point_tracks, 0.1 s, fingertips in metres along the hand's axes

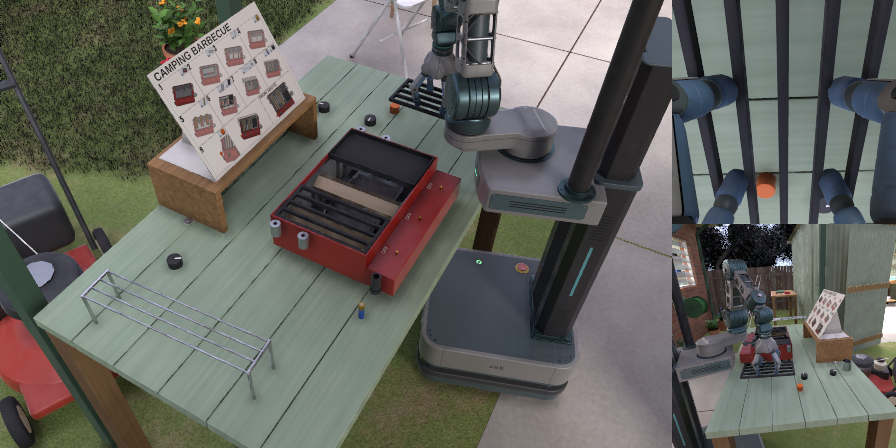R 303 -378 1813, 2 69 72, -98 17 -13, 96, tips 0 -58 157, 56 0 157, 0 57 157, -58 0 157. Base. Camera 1167, -1 -69 -72
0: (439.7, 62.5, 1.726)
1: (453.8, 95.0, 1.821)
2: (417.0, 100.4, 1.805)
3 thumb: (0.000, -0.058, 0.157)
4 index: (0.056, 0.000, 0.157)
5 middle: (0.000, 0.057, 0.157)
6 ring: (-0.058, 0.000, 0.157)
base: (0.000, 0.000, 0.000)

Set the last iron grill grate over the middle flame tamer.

0: (429.4, 64.4, 1.687)
1: (441.8, 98.0, 1.780)
2: (409.0, 102.8, 1.766)
3 thumb: (0.000, -0.038, 0.154)
4 index: (0.025, 0.000, 0.150)
5 middle: (0.000, 0.025, 0.150)
6 ring: (-0.027, 0.000, 0.151)
